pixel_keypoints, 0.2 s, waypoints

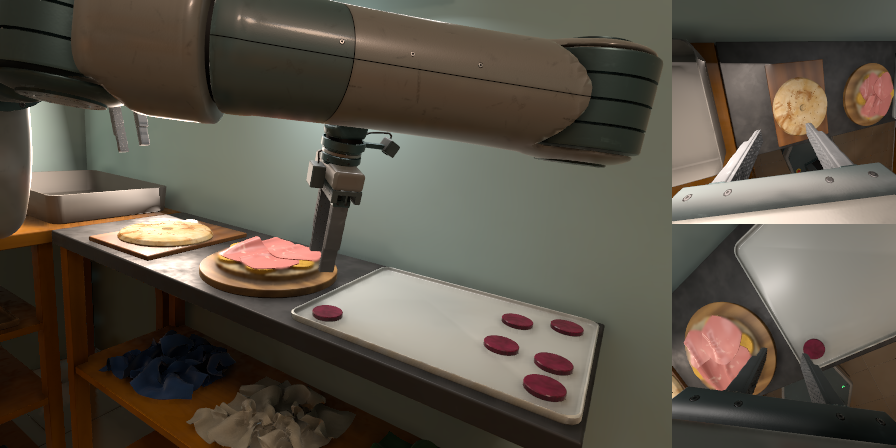R -24 51 750, -18 91 38, 26 41 -87, 62. L -510 -201 1103, 16 99 7, 83 -9 -55, 80. Base. Camera 307, 8 -97 -22

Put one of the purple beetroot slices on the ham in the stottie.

R500491469491585453497614437 L289308500310374499287385500 B501500501
